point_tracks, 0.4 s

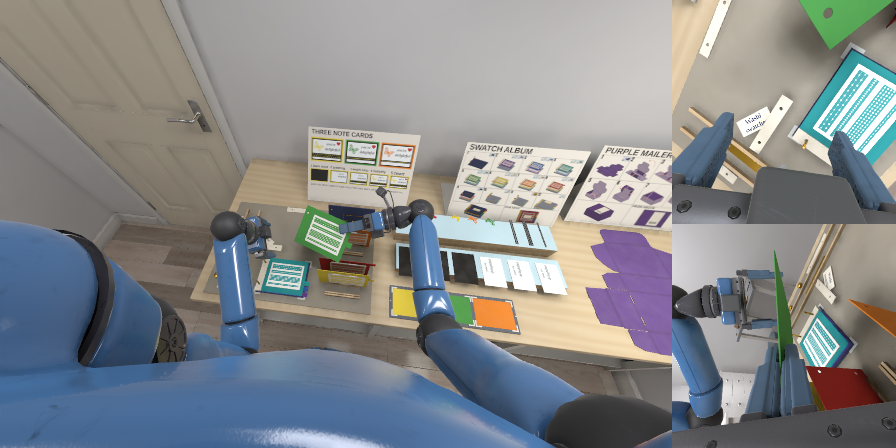R 24 15 754, -94 21 26, 27 1 96, 5. L -220 53 809, 16 21 96, 23 94 -24, 94. Base. Head 11 57. Camera 860, 0 -54 -84
0: (382.3, 219.5, 0.723)
1: (342.0, 227.9, 0.742)
2: (343.9, 227.8, 0.766)
10: (248.8, 233.1, 0.693)
11: (270.0, 256.5, 0.795)
12: (264.2, 223.0, 0.823)
base: (0.000, 0.000, 0.000)
head: (0.199, 0.999)

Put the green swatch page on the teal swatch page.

0: (381.6, 219.5, 0.724)
1: (341.5, 227.9, 0.745)
2: (343.1, 227.8, 0.765)
10: (248.8, 229.8, 0.679)
11: (268.1, 251.3, 0.788)
12: (270.4, 215.8, 0.802)
head: (0.198, 0.999)
